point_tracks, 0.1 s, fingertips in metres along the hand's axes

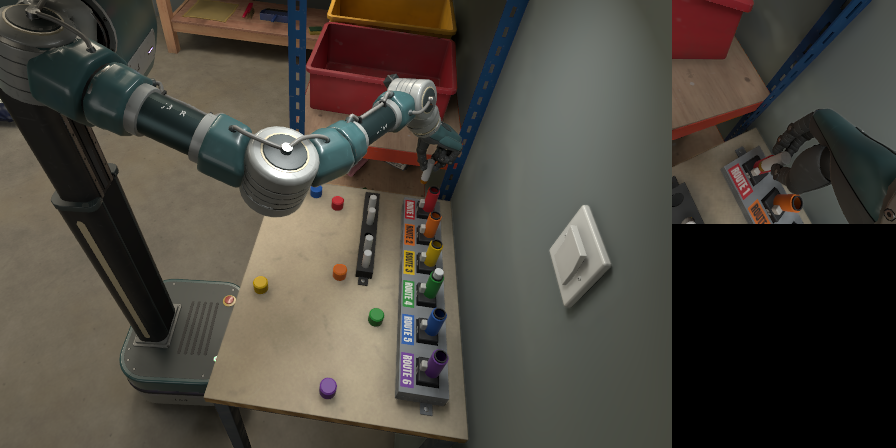R 212 -135 939, -7 65 75, 92 -25 31, 9, tips 15 34 124, 24 58 125, 6 58 125, -10 40 58, -21 40 53. Base. Camera 786, 7 -66 -75
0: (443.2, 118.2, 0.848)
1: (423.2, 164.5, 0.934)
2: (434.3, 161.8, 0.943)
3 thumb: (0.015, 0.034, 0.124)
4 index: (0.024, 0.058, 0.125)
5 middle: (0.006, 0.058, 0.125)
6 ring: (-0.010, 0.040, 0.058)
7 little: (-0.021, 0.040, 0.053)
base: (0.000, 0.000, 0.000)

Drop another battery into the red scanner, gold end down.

0: (456.3, 122.3, 0.843)
1: (437.0, 168.0, 0.931)
2: (444.5, 166.2, 0.937)
3 thumb: (0.016, 0.047, 0.120)
4 index: (0.023, 0.052, 0.123)
5 middle: (0.006, 0.051, 0.123)
6 ring: (-0.010, 0.041, 0.056)
7 little: (-0.021, 0.041, 0.052)
